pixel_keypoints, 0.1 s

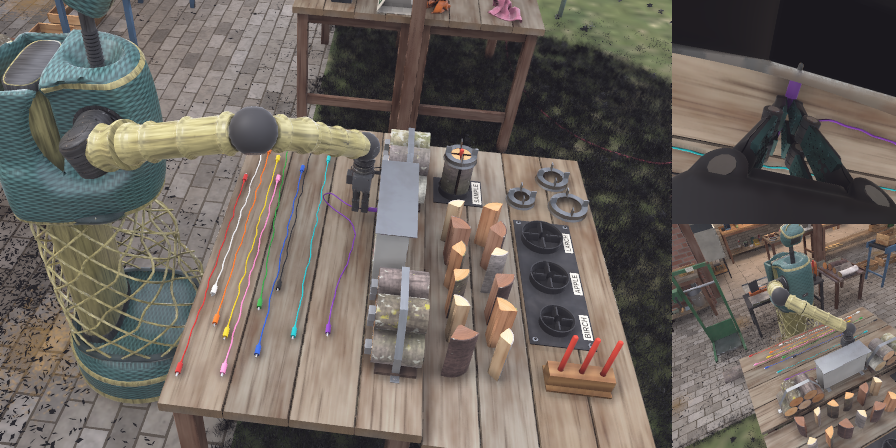R 77 -59 2063, -4 74 67, -14 66 -73, 6. Base. Camera 1405, 5 -73 -68

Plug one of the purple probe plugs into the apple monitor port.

R528428499526469498526474501 B500500500
